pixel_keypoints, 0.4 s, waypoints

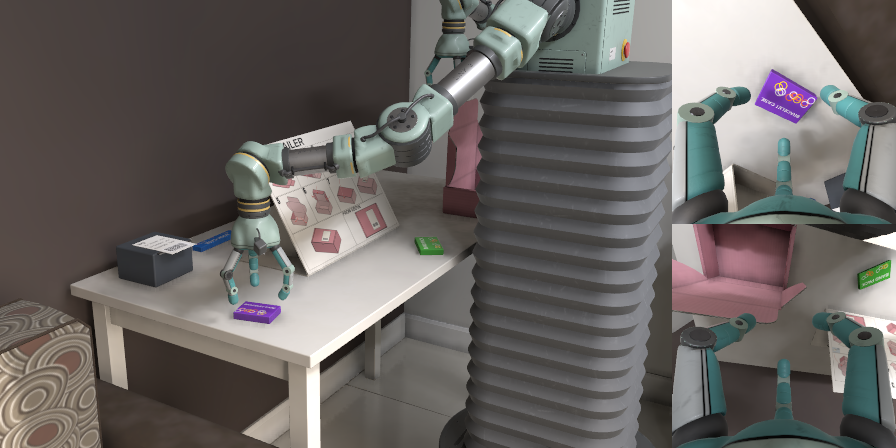R 302 -348 2043, 0 95 30, -78 19 -59, 73, tips 0 -44 147, 39 22 147, -39 22 146. L -149 124 1474, 1 95 30, -75 21 -63, 87, tips 0 53 147, 43 -25 146, -44 -25 146. Base. Camera 1373, 0 -95 -30

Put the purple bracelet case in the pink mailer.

R615232500626299501600304498t500500500i500500500m500500500 L420534508401633511441613505t500495500i496502500m504502500 B500500500
